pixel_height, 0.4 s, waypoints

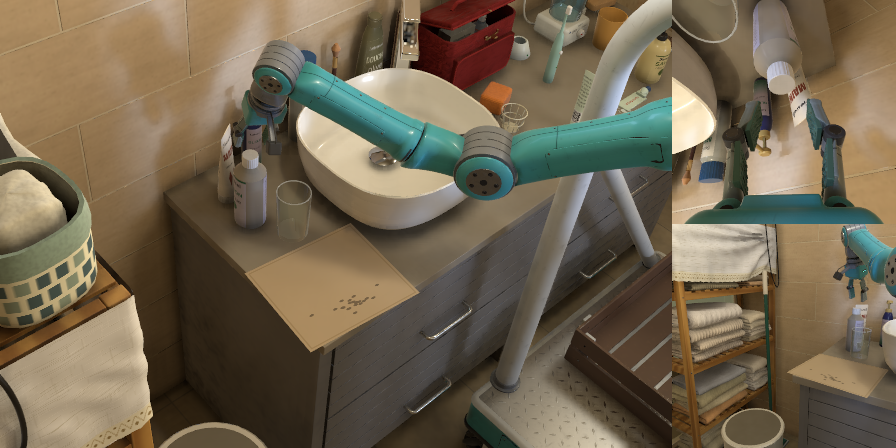R -85 1111 1320, -21 93 31, -94 -11 -31, 46. Camera 1340, 5 71 70, 100 -7 0

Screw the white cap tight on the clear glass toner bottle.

R274132255494486538511
